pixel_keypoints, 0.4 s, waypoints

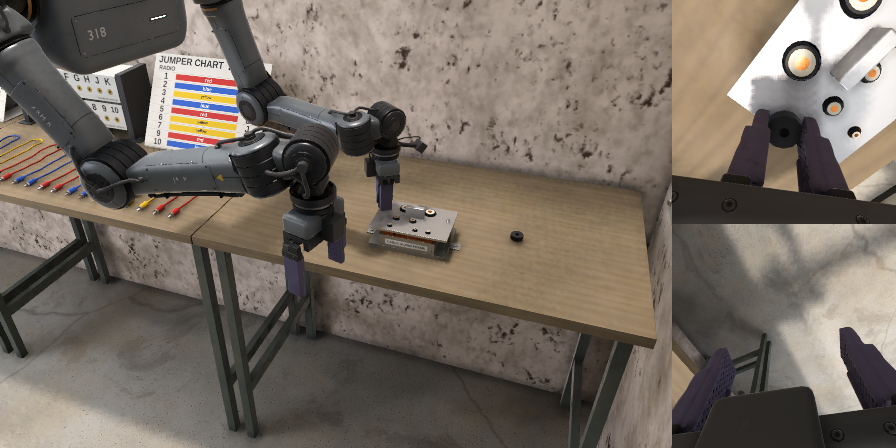R -30 75 905, 3 84 55, -59 45 -67, 94. L 115 -54 1344, 3 84 55, 15 54 -83, 27. Base. Camera 775, -3 -84 -55

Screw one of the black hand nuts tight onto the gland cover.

R477474500 L548399501545469510549463492 B500500500
